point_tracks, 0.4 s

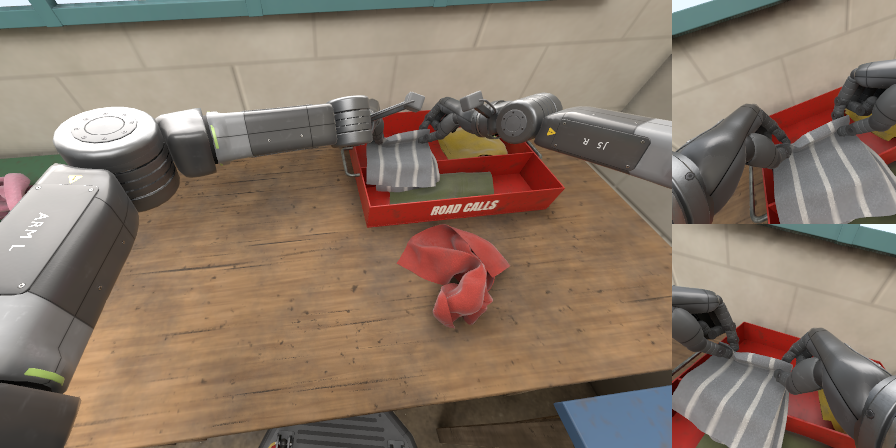R 201 -202 643, -48 35 80, -7 -93 37, 0, tips 17 40 123, 16 55 124, 7 45 63, -10 43 56, -22 42 51. L 102 -199 640, 39 31 87, 8 93 -37, 0, tips 12 -41 124, 16 -55 126, 7 -45 62, -10 -43 56, -22 -42 51. Base. Head 4 46. Camera 1296, -1 -60 -80
0: (466.2, 98.5, 0.546)
1: (422.6, 139.1, 0.639)
2: (421.0, 132.1, 0.647)
3: (0.017, 0.040, 0.123)
4: (0.016, 0.055, 0.124)
5: (0.007, 0.045, 0.063)
6: (-0.010, 0.043, 0.056)
7: (-0.022, 0.042, 0.051)
10: (363.7, 100.7, 0.536)
11: (380.0, 140.3, 0.637)
12: (378.7, 133.3, 0.644)
13: (0.012, -0.041, 0.124)
14: (0.016, -0.055, 0.126)
15: (0.007, -0.045, 0.062)
16: (-0.010, -0.043, 0.056)
17: (-0.022, -0.042, 0.051)
base: (0.000, 0.000, 0.000)
head: (0.070, 0.804)

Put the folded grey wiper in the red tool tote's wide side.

0: (457.8, 101.6, 0.579)
1: (417.5, 140.8, 0.670)
2: (416.0, 134.2, 0.677)
3: (0.017, 0.058, 0.116)
4: (0.019, 0.038, 0.117)
5: (0.006, 0.045, 0.063)
6: (-0.010, 0.043, 0.055)
7: (-0.021, 0.041, 0.052)
10: (362.8, 103.1, 0.567)
11: (376.8, 142.3, 0.667)
12: (375.7, 135.7, 0.675)
13: (0.018, -0.061, 0.116)
14: (0.020, -0.035, 0.117)
17: (-0.021, -0.042, 0.051)
head: (0.072, 0.804)
